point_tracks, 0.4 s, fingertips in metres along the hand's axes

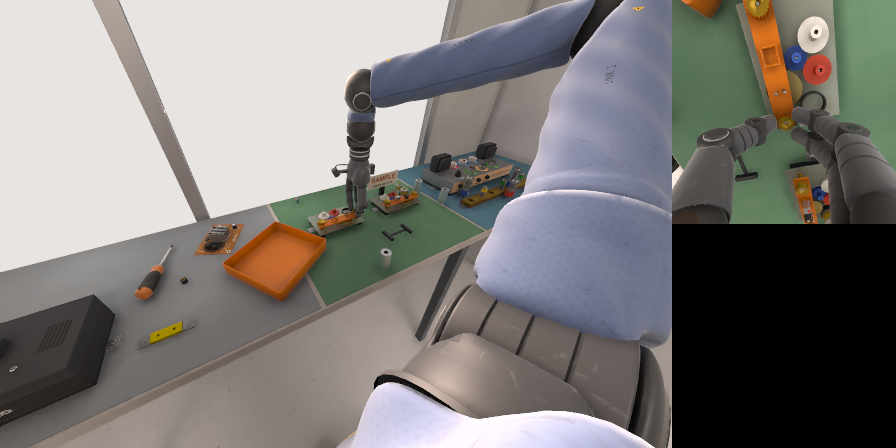R 71 -55 770, 1 79 61, -21 -59 78, 18, tips 0 -21 177, 15 19 177, -15 20 178. Base. Head -40 37. Camera 487, 0 -80 -61
0: (357.4, 174.6, 0.697)
1: (357.3, 209.9, 0.755)
2: (354.2, 204.0, 0.785)
3 thumb: (0.000, -0.021, 0.177)
4 index: (0.015, 0.019, 0.177)
5 middle: (-0.015, 0.020, 0.178)
base: (0.000, 0.000, 0.000)
head: (-0.704, 0.644)

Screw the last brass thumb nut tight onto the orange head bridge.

0: (358.3, 174.1, 0.696)
1: (361.1, 208.4, 0.760)
2: (351.6, 204.5, 0.779)
4 index: (0.015, 0.020, 0.178)
head: (-0.703, 0.644)
